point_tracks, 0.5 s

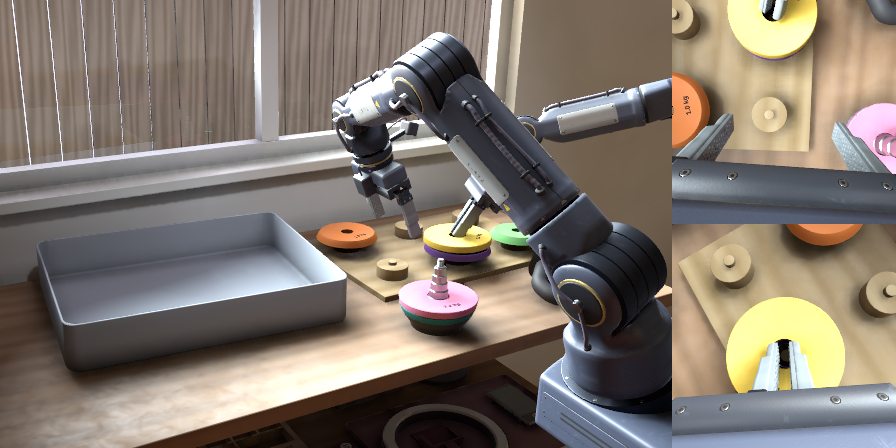R 239 12 1609, -52 82 26, -7 -34 94, 11. L 107 -7 1491, 31 82 49, 49 30 -82, 108. Base. Camera 629, 2 -94 -34
0: (492.9, 178.0, 1.578)
1: (459.6, 232.1, 1.595)
2: (456.2, 226.6, 1.623)
10: (375.4, 162.1, 1.433)
11: (414.7, 229.9, 1.438)
12: (375.7, 208.7, 1.544)
base: (0.000, 0.000, 0.000)

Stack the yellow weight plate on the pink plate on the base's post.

0: (493.0, 181.4, 1.581)
1: (459.1, 234.6, 1.600)
2: (456.4, 230.2, 1.623)
10: (375.4, 162.1, 1.432)
11: (414.7, 229.9, 1.438)
12: (375.8, 208.6, 1.543)
